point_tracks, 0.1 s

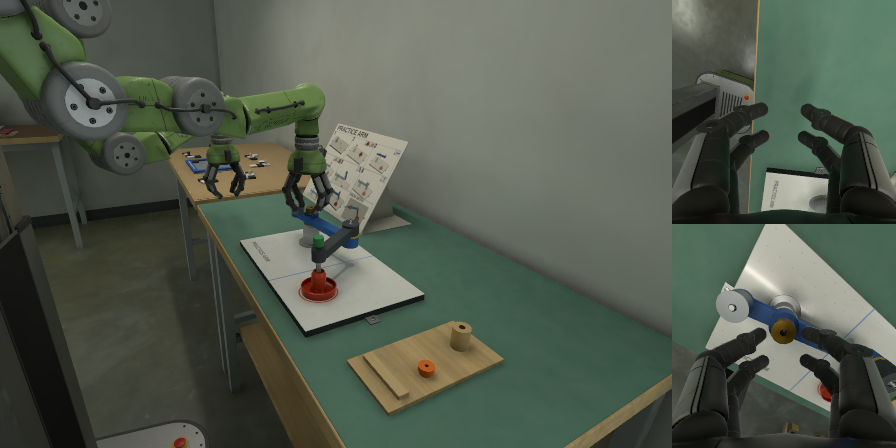R -73 -46 993, -2 92 38, 91 17 -38, 38, tips 18 -27 147, 18 27 146, -18 27 146, -18 -27 146. L -338 -99 1185, -3 92 38, 81 -20 55, 36, tips 18 26 146, 18 -26 146, -18 -26 147, -18 26 147. Base. Camera 461, 2 -93 -38
0: (306.2, 159.1, 0.947)
1: (296.9, 203.4, 1.004)
2: (316.8, 206.9, 0.982)
3: (0.018, -0.027, 0.147)
4: (0.018, 0.027, 0.146)
5: (-0.018, 0.027, 0.146)
6: (-0.018, -0.027, 0.146)
10: (221.8, 151.9, 1.139)
11: (233.7, 189.3, 1.200)
12: (216.2, 192.1, 1.170)
13: (0.018, 0.026, 0.146)
14: (0.018, -0.026, 0.146)
15: (-0.018, -0.026, 0.147)
16: (-0.018, 0.026, 0.147)
base: (0.000, 0.000, 0.000)

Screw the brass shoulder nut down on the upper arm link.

0: (309.1, 162.2, 0.948)
1: (300.6, 207.8, 0.994)
2: (318.2, 208.3, 0.993)
3: (0.018, -0.022, 0.147)
4: (0.018, 0.017, 0.146)
5: (-0.018, 0.022, 0.146)
6: (-0.018, -0.022, 0.146)
10: (221.8, 151.9, 1.139)
11: (233.8, 189.3, 1.200)
12: (216.2, 192.2, 1.170)
13: (0.018, 0.025, 0.146)
15: (-0.018, -0.025, 0.146)
16: (-0.018, 0.025, 0.147)
